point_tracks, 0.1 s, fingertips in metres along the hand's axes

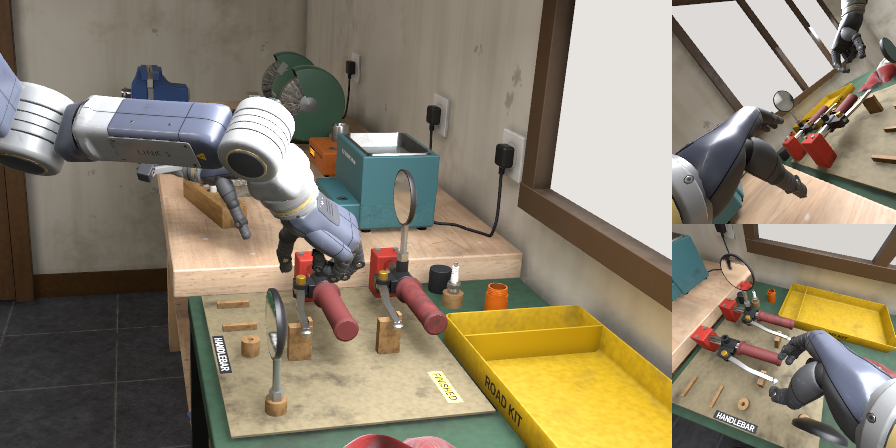R -32 53 1024, -28 67 69, 96 12 27, 44, tips 15 17 124, 24 76 125, 6 76 125, -10 41 66, -21 40 59. L -115 -17 1338, 58 81 -9, -65 53 55, 96, tips 15 12 123, 21 -106 124, 4 -106 125, -13 -107 122, -28 -104 102. Base. Camera 544, 4 -95 -32
0: (335.9, 200.0, 0.941)
1: (284.9, 262.6, 1.016)
2: (333.6, 267.9, 1.033)
3 thumb: (0.015, 0.017, 0.124)
4 index: (0.024, 0.076, 0.125)
5 middle: (0.006, 0.076, 0.125)
6 ring: (-0.010, 0.041, 0.066)
7 little: (-0.021, 0.040, 0.059)
10: (223.4, 154.7, 1.349)
11: (244.5, 231.3, 1.369)
12: (286.7, 193.4, 1.306)
13 thumb: (0.015, 0.012, 0.123)
14 index: (0.021, -0.106, 0.124)
15 middle: (0.004, -0.106, 0.125)
16 ring: (-0.013, -0.107, 0.122)
17 little: (-0.028, -0.104, 0.102)
base: (0.000, 0.000, 0.000)

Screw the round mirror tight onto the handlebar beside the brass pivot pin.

0: (313.7, 190.8, 0.903)
1: (268.2, 266.2, 0.970)
2: (319.6, 268.7, 0.987)
3 thumb: (0.015, 0.018, 0.124)
10: (223.5, 154.6, 1.349)
11: (244.5, 231.3, 1.370)
12: (286.9, 193.3, 1.306)
